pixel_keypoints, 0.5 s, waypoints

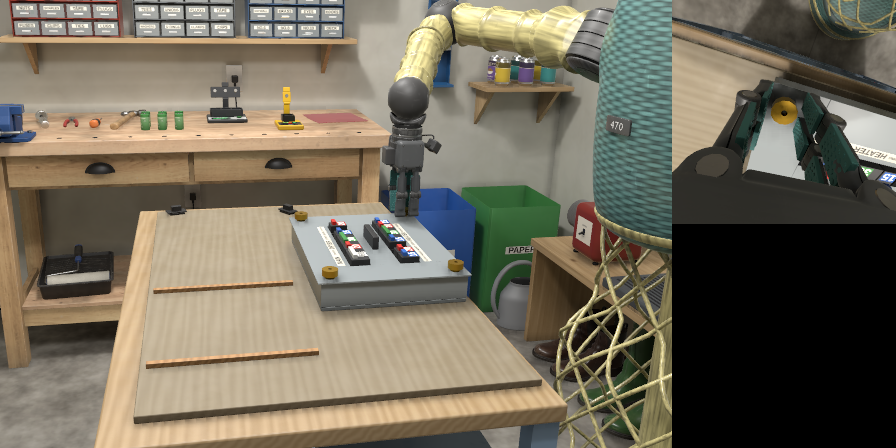R 146 -41 1560, -2 95 31, 20 30 -93, 35. Base. Camera 528, 2 -95 -31

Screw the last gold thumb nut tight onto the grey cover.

R569389500559467493574474507 B500500500
